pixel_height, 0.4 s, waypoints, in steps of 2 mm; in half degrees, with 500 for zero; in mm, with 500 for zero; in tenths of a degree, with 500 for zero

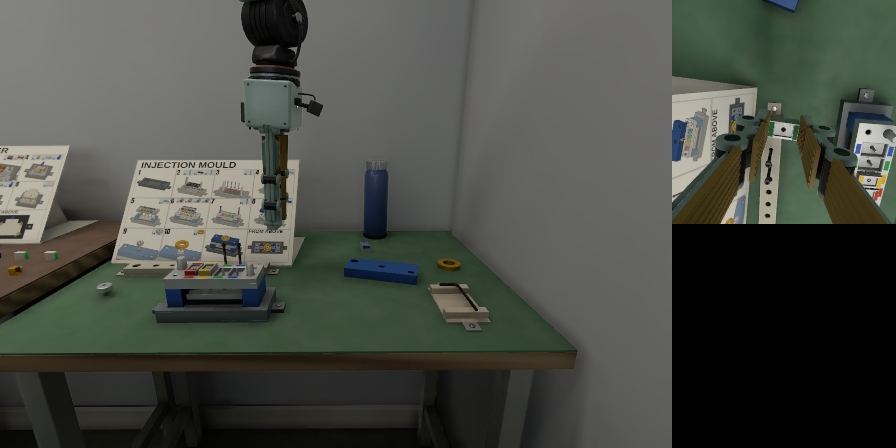R -123 161 651, -6 100 3, -7 3 -100, 33. Base. Camera 1089, 0 28 96, 100 1 0

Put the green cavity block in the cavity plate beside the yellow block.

R238228459497504502496 B500500500
